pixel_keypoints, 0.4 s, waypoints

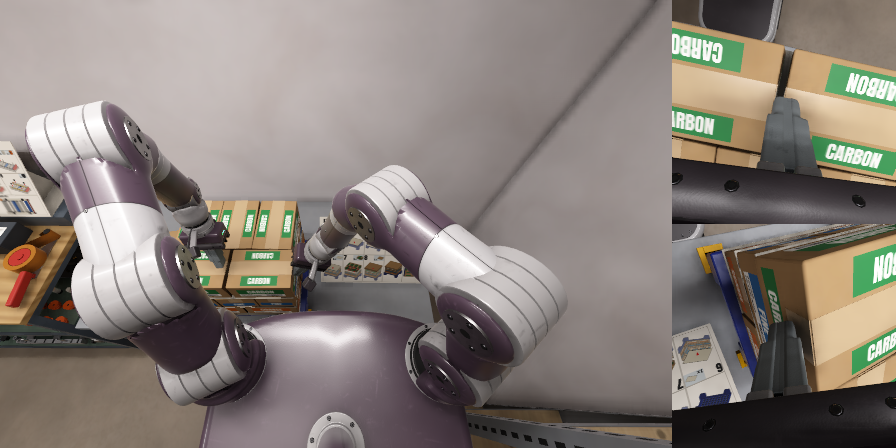R -110 132 787, -46 46 75, -89 -24 -40, 0. L -311 100 731, 7 73 68, -100 6 4, 0. Base. Head 0 58. Camera 1090, 0 -53 -85

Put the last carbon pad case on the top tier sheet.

R475542495461567496455565496 L359505489375553490382552490 B500500500 E499500
